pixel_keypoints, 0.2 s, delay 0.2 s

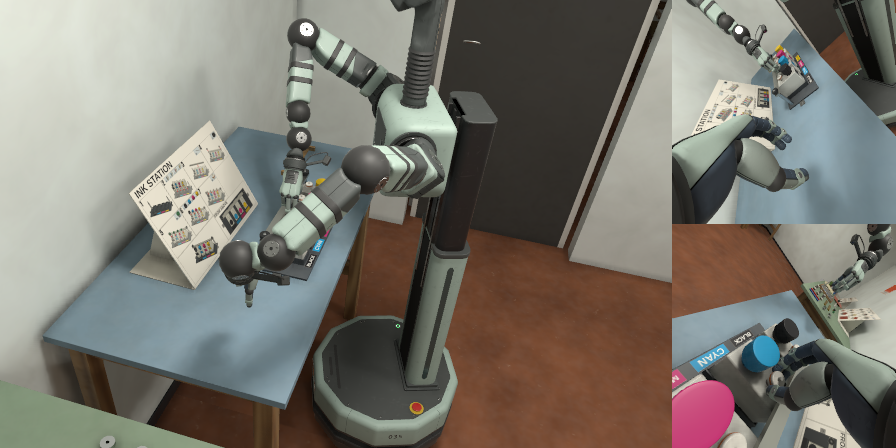R -120 -38 1611, -7 80 59, -18 57 -80, 13, tips 11 25 104, 20 51 105, 5 51 105, -9 37 46. L -184 148 1216, -7 80 59, 8 60 -80, 39, tips 13 -14 105, 20 -65 105, 5 -65 105, -8 -34 56. Base. Camera 1864, 7 -80 -59

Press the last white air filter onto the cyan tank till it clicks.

R458423499457474496456480502t503523491i499489496m500490496r500500500 L411537500413616502413590498t500500500i500500500m500500500r500500500 B500500500
